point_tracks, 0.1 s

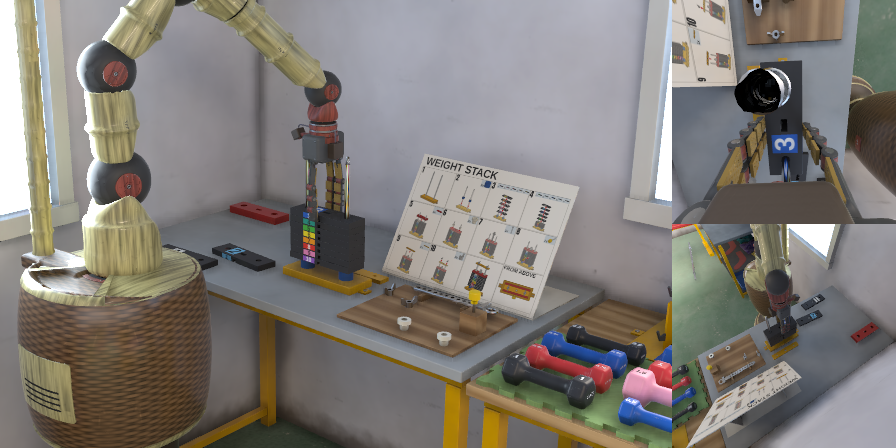R -28 -33 2309, 0 95 31, -66 23 -71, 57. Base. Camera 1562, 1 -95 -30
0: (322.5, 157.5, 2.272)
1: (333.9, 204.7, 2.337)
2: (311.4, 212.2, 2.282)
base: (0.000, 0.000, 0.000)

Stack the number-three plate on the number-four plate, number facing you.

0: (322.3, 158.1, 2.272)
1: (335.2, 204.7, 2.341)
2: (309.6, 213.3, 2.279)
